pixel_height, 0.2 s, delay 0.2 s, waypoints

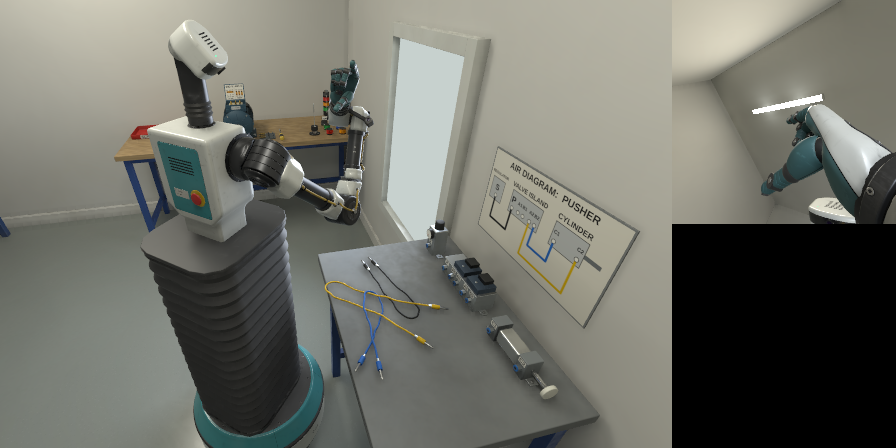R 20 206 958, -19 -17 -97, 35 -93 9, 72, tips 15 -12 123, 15 106 124, 6 44 75, -10 40 66, -22 39 60. Base. Camera 892, 0 55 83, 100 1 0

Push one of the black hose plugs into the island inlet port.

R353094652449504519499t500500500i500500500m500499501r500500500l500500500 B501500501
